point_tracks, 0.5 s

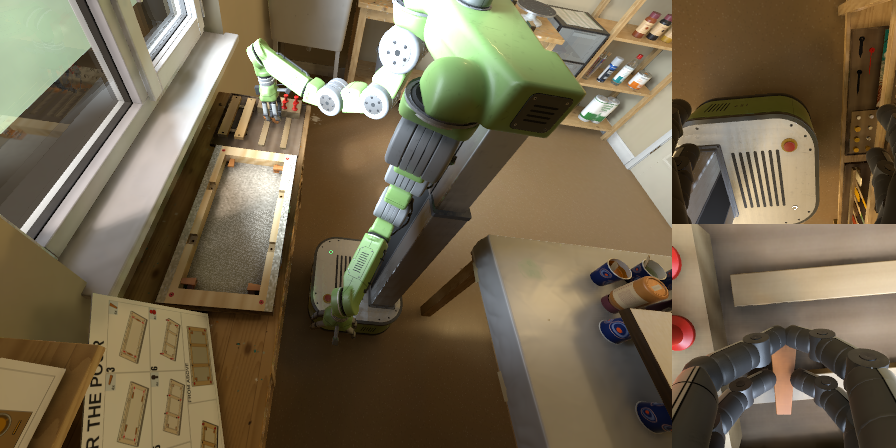R -254 -446 1262, 4 59 80, -10 80 -59, 0, tips 18 -4 146, 18 7 146, -18 12 146, -18 -14 147. L -9 358 1055, -14 56 82, -98 -21 -2, 126, tips 18 74 147, 18 -74 147, -18 -74 147, -18 74 147. Base. Camera 1636, 14 -56 -82
0: (267.9, 88.9, 1.166)
1: (274.7, 114.8, 1.268)
2: (273.6, 117.6, 1.256)
3: (0.018, -0.004, 0.146)
4: (0.018, 0.007, 0.146)
5: (-0.018, 0.012, 0.146)
6: (-0.018, -0.014, 0.147)
10: (337.6, 315.0, 0.957)
11: (312.0, 321.4, 1.053)
12: (352.9, 330.0, 1.056)
13: (0.018, 0.074, 0.147)
14: (0.018, -0.074, 0.147)
15: (-0.018, -0.074, 0.147)
16: (-0.018, 0.074, 0.147)
base: (0.000, 0.000, 0.000)

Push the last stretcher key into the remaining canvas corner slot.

0: (263.1, 88.9, 1.164)
1: (272.5, 114.1, 1.267)
2: (271.7, 117.1, 1.255)
3: (0.018, 0.000, 0.144)
4: (0.018, 0.001, 0.143)
5: (-0.018, 0.005, 0.143)
6: (-0.018, -0.007, 0.144)
10: (337.4, 315.1, 0.957)
11: (311.9, 321.4, 1.053)
12: (352.8, 330.0, 1.056)
